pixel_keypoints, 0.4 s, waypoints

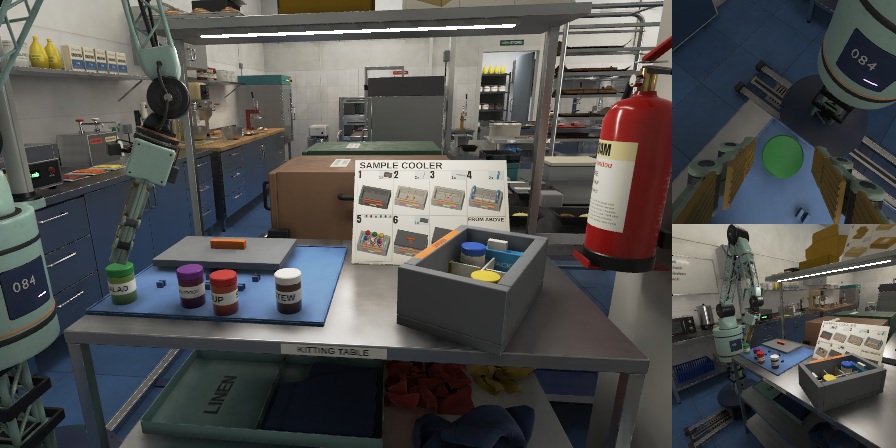R -470 50 954, -35 93 11, -39 -25 88, 70. Base. Camera 1302, -2 -96 -28

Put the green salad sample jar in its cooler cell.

R306479510288565510289545509 B500500500
